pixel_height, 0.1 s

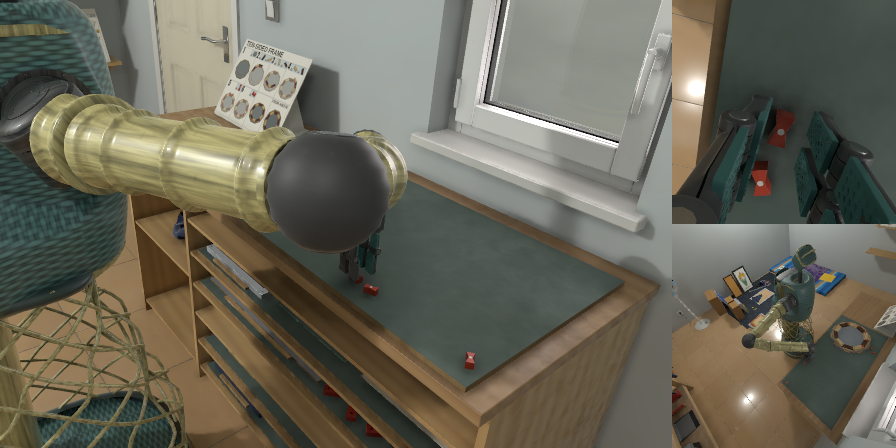R 71 575 929, 0 100 0, 81 0 59, 30. Base. Camera 625, 2 46 89, 100 -5 0

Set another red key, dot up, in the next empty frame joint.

R357267041500500500500 B500500500
